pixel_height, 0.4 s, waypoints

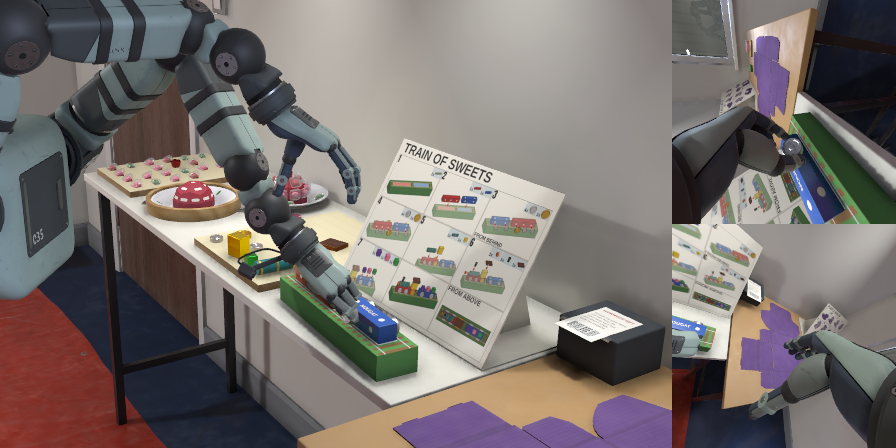R -25 357 1162, 0 100 0, 99 0 -13, 81, tips 13 -10 103, 18 89 104, 3 90 105, -11 90 102. L 22 599 1307, 49 83 29, -50 -1 87, 14, tips 14 -20 105, 12 -57 105, 6 -37 57, -8 -35 51. Base. Camera 685, 0 33 95, 100 -1 0

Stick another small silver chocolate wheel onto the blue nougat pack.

R315191328500500500500 L354329068502505496486t499496498i501505499m500500501r500500500 B500500500
